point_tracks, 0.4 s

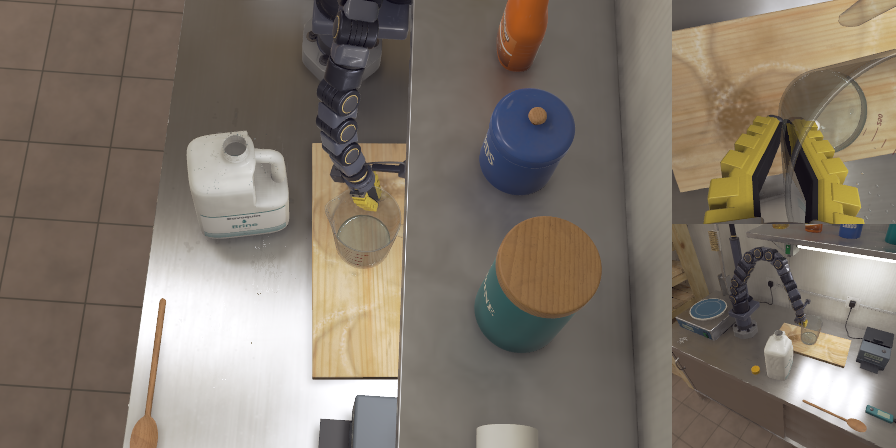R 62 -46 1739, 31 44 84, -27 89 -37, 0. Camera 1746, 4 -37 -93
0: (350.3, 163.1, 1.638)
1: (372.0, 191.7, 1.743)
2: (369.1, 201.7, 1.736)

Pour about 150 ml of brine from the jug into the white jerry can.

0: (327.2, 135.6, 1.580)
1: (355.0, 176.8, 1.673)
2: (349.6, 186.1, 1.665)
